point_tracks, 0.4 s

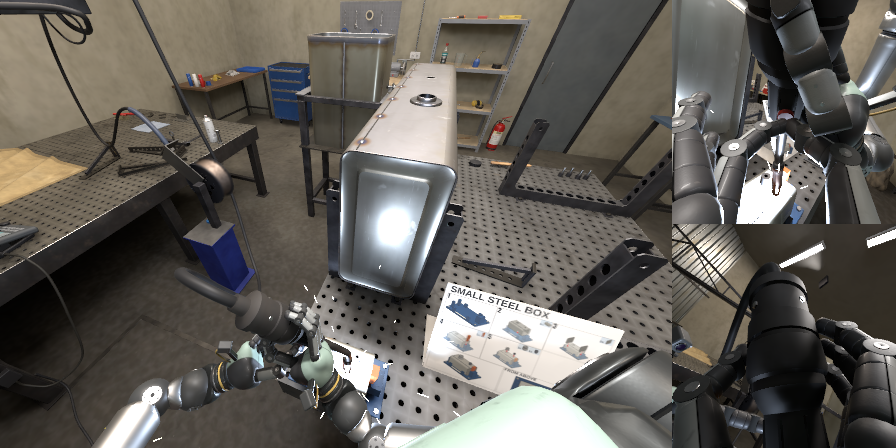R -114 200 489, -60 -80 -5, 79 -59 -16, 66, tips 0 -42 144, 23 39 146, 0 42 147, -23 35 146. L -95 273 543, 92 -39 4, 26 52 -82, 0, tips 0 9 144, 23 -78 145, 0 -2 145, -23 -78 145. Base. Head -20 41. Camera 869, 0 -75 -66
0: (314.6, 367.5, 0.495)
1: (262.7, 332.9, 0.496)
2: (294.7, 310.7, 0.482)
3: (0.000, -0.042, 0.144)
4: (0.023, 0.039, 0.146)
5: (0.000, 0.042, 0.147)
6: (-0.023, 0.035, 0.146)
10: (242.5, 366.9, 0.538)
11: (293.0, 348.8, 0.535)
12: (292.0, 340.5, 0.551)
13: (0.000, 0.009, 0.144)
14: (0.023, -0.078, 0.145)
15: (0.000, -0.002, 0.145)
16: (-0.023, -0.078, 0.145)
base: (0.000, 0.000, 0.000)
head: (-0.351, 0.719)

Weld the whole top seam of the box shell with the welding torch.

0: (315.8, 368.6, 0.493)
1: (266.5, 331.8, 0.490)
2: (293.8, 313.5, 0.480)
3: (0.000, -0.007, 0.135)
4: (0.023, 0.023, 0.144)
5: (0.000, 0.023, 0.144)
6: (-0.023, 0.015, 0.142)
10: (245.3, 367.0, 0.537)
11: (296.0, 348.9, 0.533)
12: (294.9, 340.6, 0.550)
13: (0.000, -0.019, 0.126)
14: (0.023, -0.079, 0.145)
15: (0.000, 0.037, 0.114)
16: (-0.023, -0.079, 0.145)
